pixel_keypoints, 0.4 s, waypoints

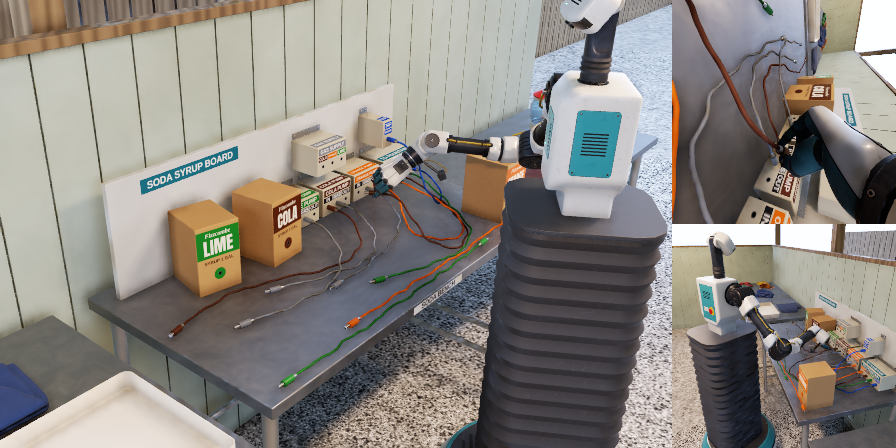R 127 -95 2324, -59 52 62, -50 38 -78, 1, tips 5 35 123, 16 57 125, 7 45 63, -10 44 55, -22 42 51. Base. Camera 1053, 1 -90 -44

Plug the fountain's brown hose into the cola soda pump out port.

R547435519527463520525465524t510528489i506472486m500500500r500500500l501500500 B500500500
